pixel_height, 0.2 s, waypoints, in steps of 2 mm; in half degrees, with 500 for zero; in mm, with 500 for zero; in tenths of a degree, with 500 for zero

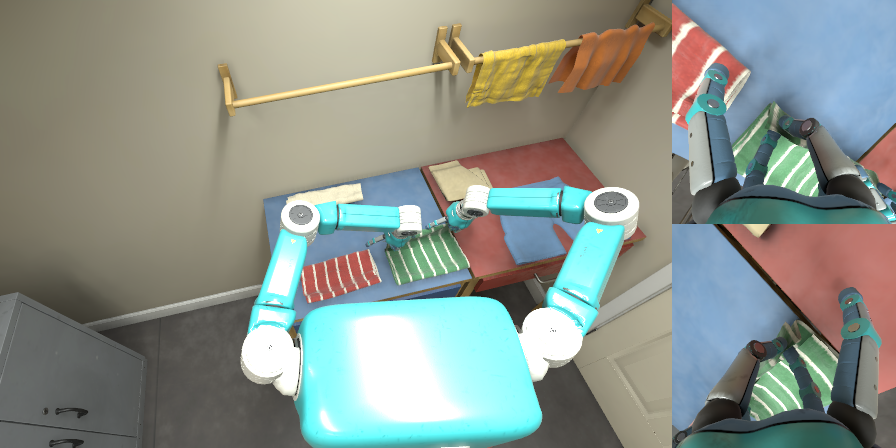R 329 993 658, -9 95 31, 18 32 -93, 0, tips 0 -5 124, 75 0 122, 0 7 123, -76 0 122. L 131 995 598, -11 95 30, -19 -31 93, 0, tips 0 1 122, 76 0 122, 0 -9 123, -75 0 122. Base. Camera 1868, -4 83 56, 100 5 0

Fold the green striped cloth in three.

R455234431520498504500t500519487i501500499m500476482r500500500 L394251431519496508500t500484488i500500500m500526482r500500500 B500500500
